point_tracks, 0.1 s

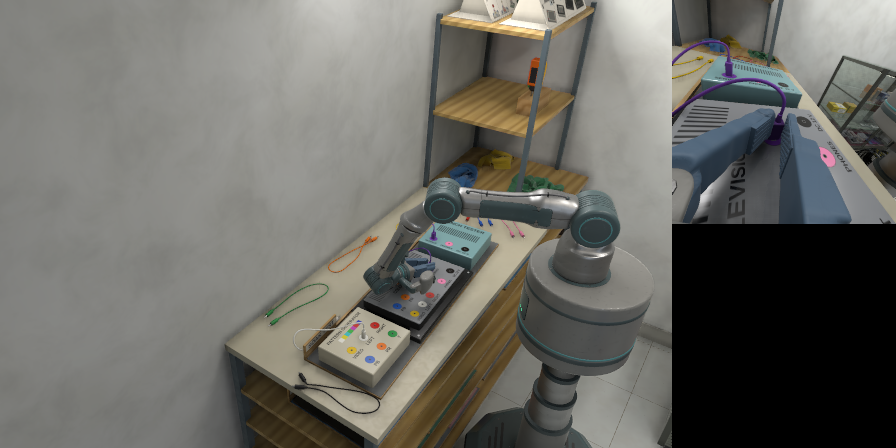R 335 149 2017, 80 -13 59, 58 44 -68, 13. Base. Camera 1325, -2 -83 -55
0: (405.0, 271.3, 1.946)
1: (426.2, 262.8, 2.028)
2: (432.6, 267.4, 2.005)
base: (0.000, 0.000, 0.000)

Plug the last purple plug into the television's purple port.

0: (405.0, 270.2, 1.944)
1: (427.2, 263.2, 2.023)
2: (431.1, 265.9, 2.010)
